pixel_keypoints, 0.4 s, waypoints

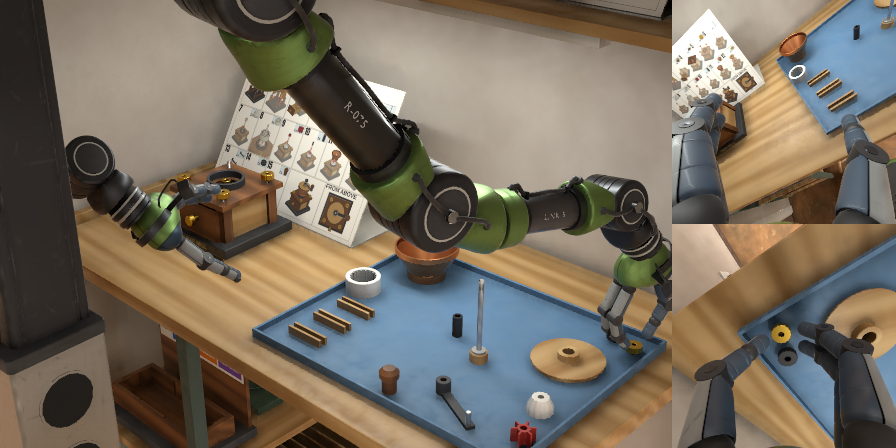R 446 162 1556, 0 90 43, -94 15 -32, 31, tips 0 -25 146, 12 23 147, -12 23 147. L -176 13 1575, 70 15 70, 30 83 -48, 126, tips 0 75 145, 12 -74 147, -12 -74 147. Base. Camera 880, -3 -90 -44

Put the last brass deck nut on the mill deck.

R808552503811653503781663502t500500500i500500500m500500500 L319492499396571499372452499i500500500m500500500 B500500500
